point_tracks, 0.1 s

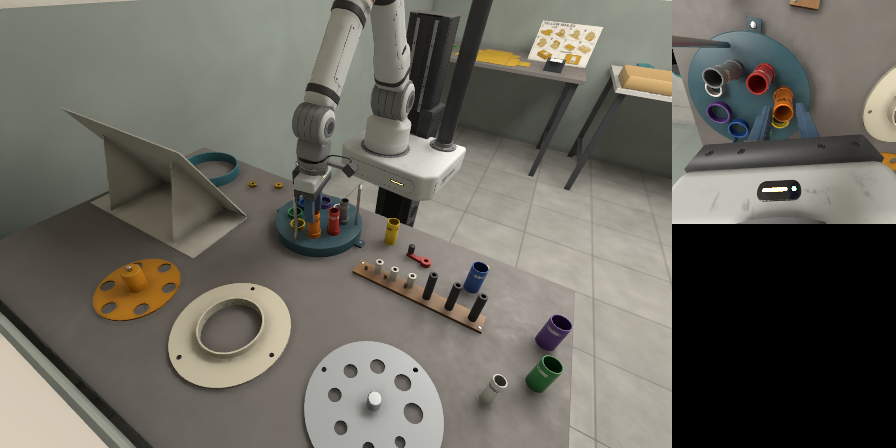R -55 -28 787, -5 77 64, -32 59 -74, 34. Base. Camera 578, 5 -77 -63
0: (312.5, 168.1, 0.711)
1: (316.4, 205.5, 0.807)
2: (308.0, 218.0, 0.767)
base: (0.000, 0.000, 0.000)

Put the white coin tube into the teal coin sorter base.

0: (315.9, 157.7, 0.687)
1: (319.4, 197.5, 0.783)
2: (310.9, 210.0, 0.743)
